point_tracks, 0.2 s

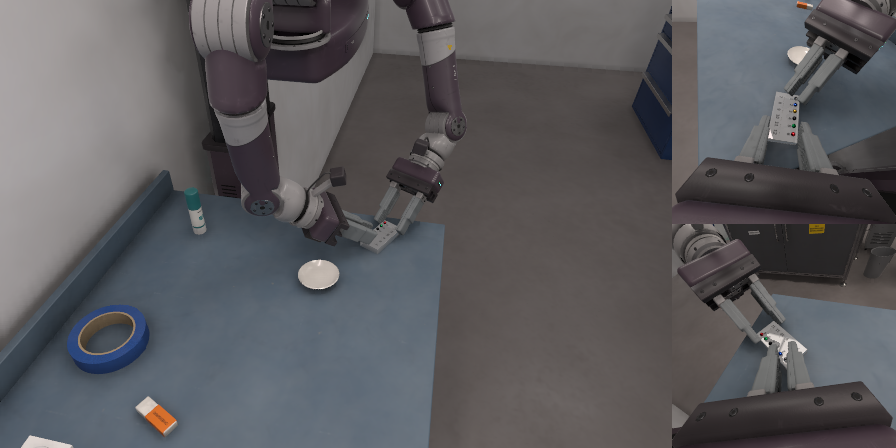R 55 15 920, 79 30 54, 27 61 -74, 14. L 107 -3 957, -50 86 -11, -78 -39 49, 39. Camera 622, -1 -78 -63
0: (312.4, 210.8, 0.855)
1: (361.9, 225.5, 0.932)
2: (367.7, 236.9, 0.907)
10: (420.0, 168.7, 0.970)
11: (377.6, 215.5, 0.972)
12: (403.2, 227.4, 0.943)

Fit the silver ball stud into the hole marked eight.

0: (312.4, 210.8, 0.855)
1: (363.1, 227.8, 0.927)
2: (366.5, 234.5, 0.912)
10: (419.9, 168.9, 0.970)
11: (379.6, 216.7, 0.970)
12: (400.8, 226.6, 0.946)
